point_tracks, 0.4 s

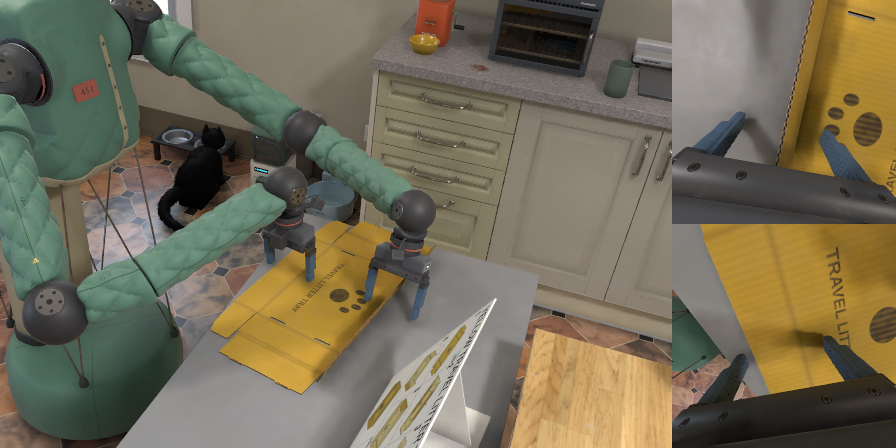R -102 95 1607, 0 82 58, 82 33 -47, 100. L 117 169 1521, -20 93 30, -85 -31 42, 100. Camera 1010, 6 -82 -57
0: (287.0, 221.4, 1.538)
1: (268.3, 256.0, 1.635)
2: (310.8, 275.3, 1.579)
10: (403.4, 250.4, 1.486)
11: (365.9, 292.9, 1.547)
12: (416.1, 313.4, 1.496)

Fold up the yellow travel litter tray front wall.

0: (293.8, 224.5, 1.540)
1: (272.7, 260.2, 1.633)
2: (315.6, 279.8, 1.577)
10: (401.3, 254.8, 1.493)
11: (365.1, 297.8, 1.554)
12: (415.3, 317.3, 1.503)
